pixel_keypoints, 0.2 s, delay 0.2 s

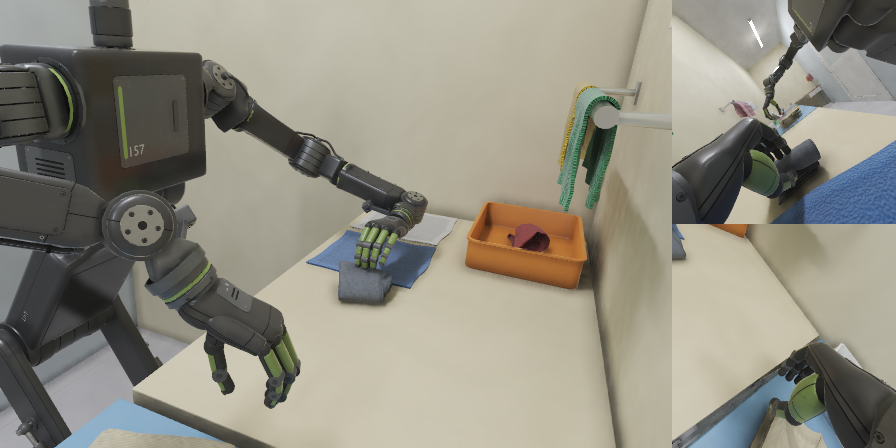R -98 183 553, -5 94 34, 100 3 7, 34, tips 15 22 124, 21 71 125, 4 71 126, -12 72 121, -27 73 109. L 61 88 1023, -37 89 -28, 35 41 84, 24, tips 15 -27 124, 21 -66 126, 4 -67 125, -13 -67 122, -28 -68 109. Base. Camera 1293, 5 -94 -34

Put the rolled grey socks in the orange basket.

R413596499390735500438735500t500500500i500500500m500500500r500501500l500500500 L543462468532544494525542497t500500500i500500500m500500500r500500500l500500500 B500500500
